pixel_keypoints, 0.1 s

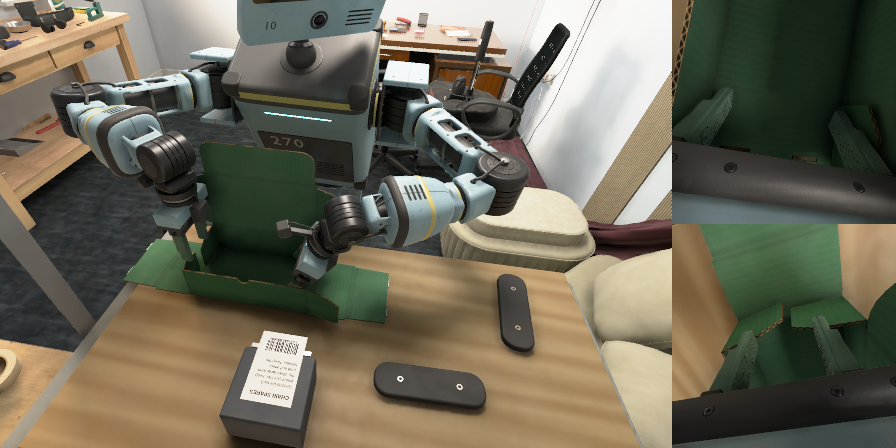R -296 42 734, -3 76 65, 20 -64 75, 56. L -92 106 750, -53 53 66, 18 -69 70, 97. Base. Camera 627, 3 -75 -66

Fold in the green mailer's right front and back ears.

R346468516351555513370515517 L497534495474544498461612490 B500500500
